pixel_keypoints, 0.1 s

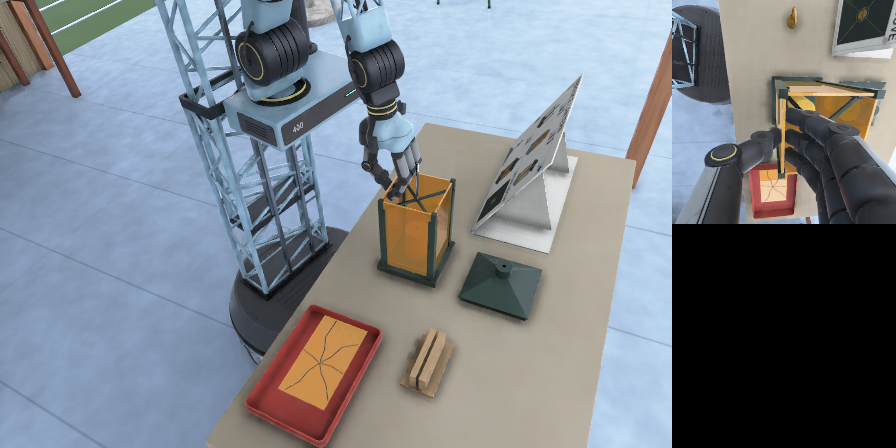R 127 -92 1112, 19 75 64, 85 20 -49, 0, tips 0 -13 175, 30 7 178, 0 9 178, -30 9 178. Camera 927, -10 -73 -68

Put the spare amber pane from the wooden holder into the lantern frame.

R549371503551438502559440502t500517492i500489495m500494498r500489495
